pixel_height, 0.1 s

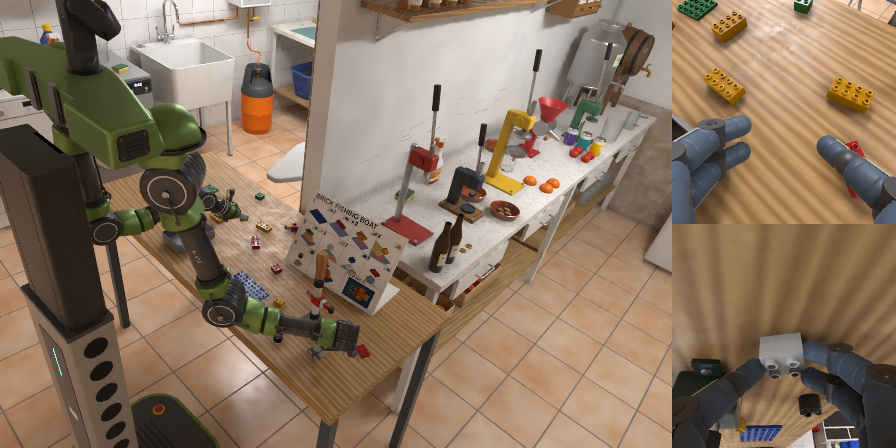R 89 1233 1050, -43 87 25, -50 0 -87, 27, tips 0 -24 146, 12 22 147, -12 20 147. L -266 1143 1587, 4 73 68, 99 7 -14, 51, tips 0 34 145, 12 -33 147, -12 -33 147. Base. Camera 1259, 7 58 81, 99 -12 0

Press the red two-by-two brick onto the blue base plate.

R314351026500500500499t500499500i500500500m500495500 L232216116500500500501t500500500i500500500m500500500
